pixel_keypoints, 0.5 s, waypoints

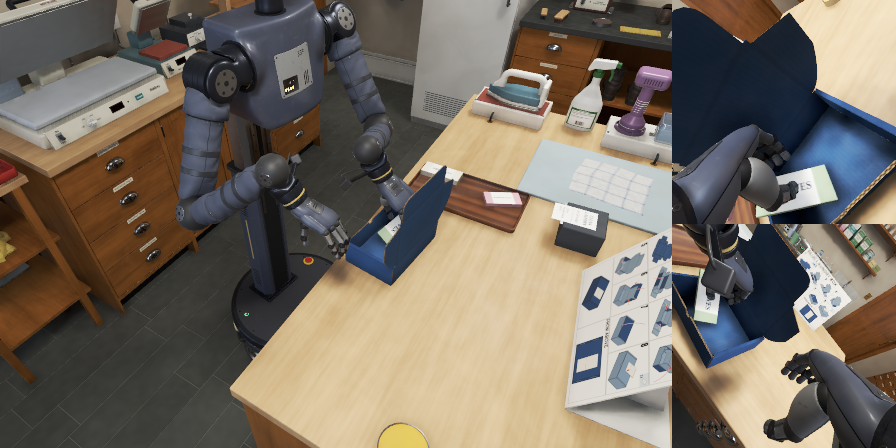R -30 49 1050, 0 79 61, 97 15 -19, 67, tips 15 6 125, 21 88 125, 4 89 125, -12 89 122, -28 91 109. L 167 -10 1223, 15 57 81, -67 -54 51, 31, tips 15 -24 124, 21 -70 126, 4 -70 125, -12 -71 122, -28 -73 109. Base. Camera 1799, -1 -74 -68

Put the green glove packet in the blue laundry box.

R486468500t500500500i500500500m500499500r500500500l500499501 L555458507552483513569504506t500510500i500491500m500490500r500491500l500490500
